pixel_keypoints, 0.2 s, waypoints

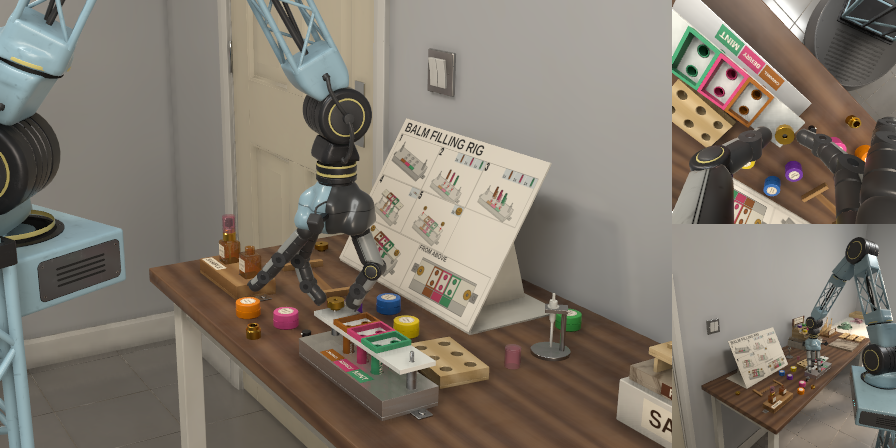R 0 104 1541, 0 95 30, -93 -12 36, 32, tips 0 -28 176, 30 120 161, 0 27 178, -30 125 157. Base. Camera 1452, 0 -96 -30

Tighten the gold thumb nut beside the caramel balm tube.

R499491501512606503486602499t500505500i500504496m500495500r500500500 B500500500
